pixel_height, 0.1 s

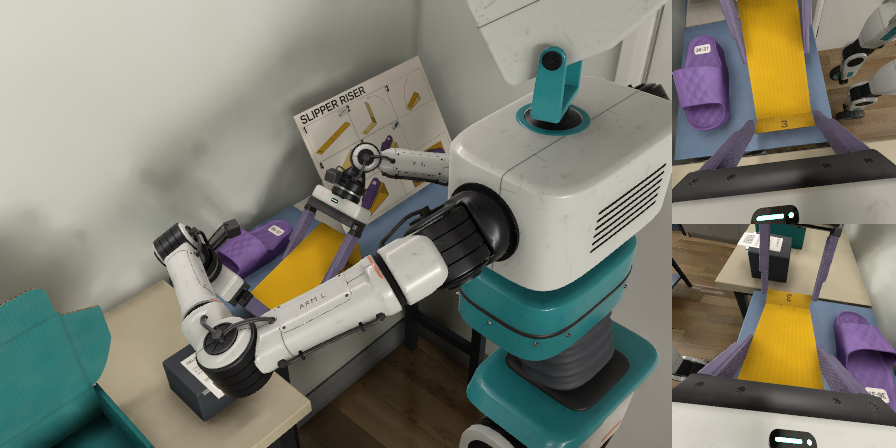R -115 912 1061, -51 71 -50, -70 0 71, 111. L -219 913 959, 34 88 34, 70 0 -71, 111. Base. Camera 964, -4 60 80, 100 6 0

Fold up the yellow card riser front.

R306269050501500499491 L254301054502501498489 B500500500
